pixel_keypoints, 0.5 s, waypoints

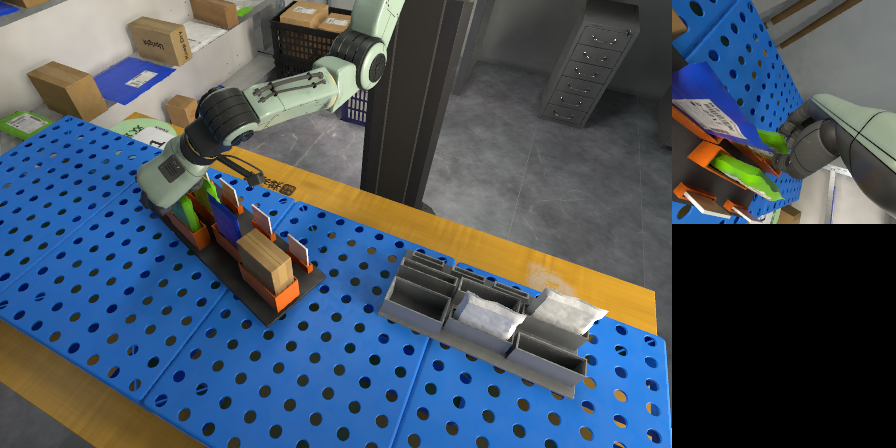R -320 -60 771, -33 7 94, -75 58 -30, 18, tips 20 37 148, 31 74 150, 8 74 150, -13 52 67. Camera 774, 1 -65 -76

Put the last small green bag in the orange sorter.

R336439500351444502330464498t500494500i500506500m500507500r500500500
